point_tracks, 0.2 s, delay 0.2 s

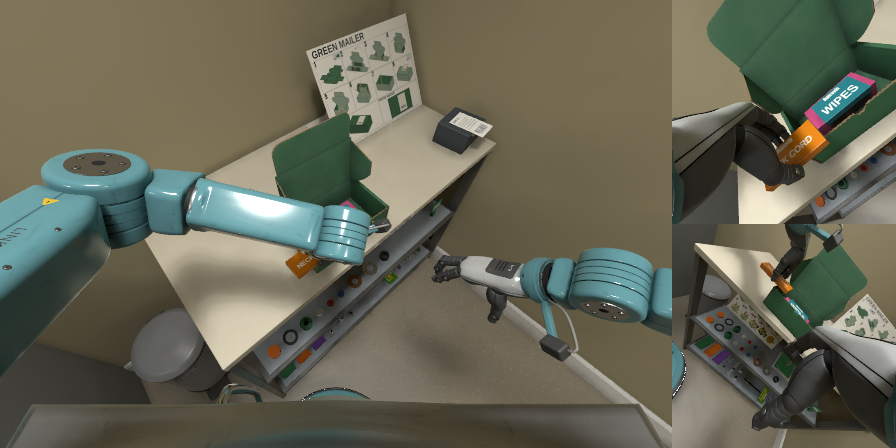R 241 134 531, 0 58 81, -71 -57 41, 96, tips 15 -12 123, 21 104 125, 4 106 125. L -48 57 583, 0 59 81, 64 62 -45, 39, tips 15 -17 124, 22 -71 125, 4 -71 126. Base. Head 0 54. Camera 623, 0 -58 -81
0: (491.4, 264.9, 0.433)
1: (491.8, 316.3, 0.507)
2: (436.5, 274.3, 0.555)
3: (0.015, -0.012, 0.123)
4: (0.021, 0.104, 0.125)
5: (0.004, 0.106, 0.125)
10: (307.3, 215.3, 0.486)
11: (320.5, 260.4, 0.570)
12: (303.1, 241.2, 0.597)
13: (0.015, -0.017, 0.124)
14: (0.022, -0.071, 0.125)
15: (0.004, -0.071, 0.126)
base: (0.000, 0.000, 0.000)
head: (-0.001, 0.950)

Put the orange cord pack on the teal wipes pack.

0: (491.7, 264.8, 0.433)
1: (492.0, 316.2, 0.507)
2: (436.7, 274.2, 0.555)
4: (0.021, 0.106, 0.124)
5: (0.004, 0.106, 0.124)
10: (331.5, 179.5, 0.536)
11: (338.5, 223.6, 0.624)
12: (325.8, 211.3, 0.644)
13: (0.016, -0.031, 0.122)
14: (0.021, -0.062, 0.123)
15: (0.004, -0.066, 0.124)
